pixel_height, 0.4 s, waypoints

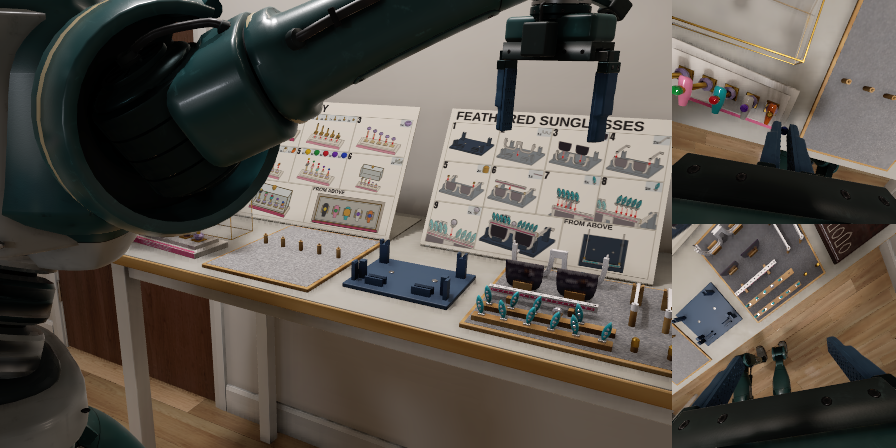R 248 80 680, 0 100 0, 61 0 -79, 110. L -250 285 1073, 0 100 0, 91 0 -42, 10. Base. Camera 376, 0 28 96, 100 -1 0

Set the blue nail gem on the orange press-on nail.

R547125297 L196209081500500501490 B500500500
